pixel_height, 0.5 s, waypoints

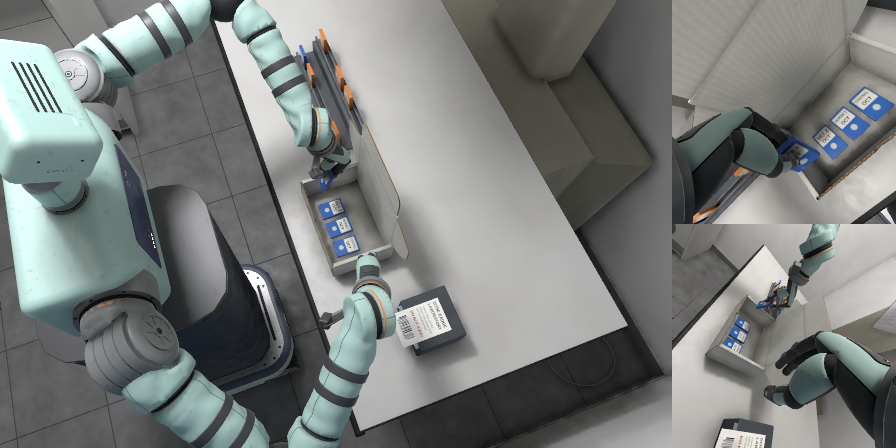R 59 965 273, 14 99 5, 1 -5 100, 26, tips 13 20 104, 18 59 106, 4 59 105. L -25 1076 557, -34 93 -11, -88 -36 -32, 4, tips 13 -30 104, 19 -46 106, 3 -47 105. Base. Camera 1217, -1 93 37, 100 1 0

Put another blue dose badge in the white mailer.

R368279251500500500501t500500500i500500500m500500500 L341216135492500522496t502484494i498512495m500505498 B500500500
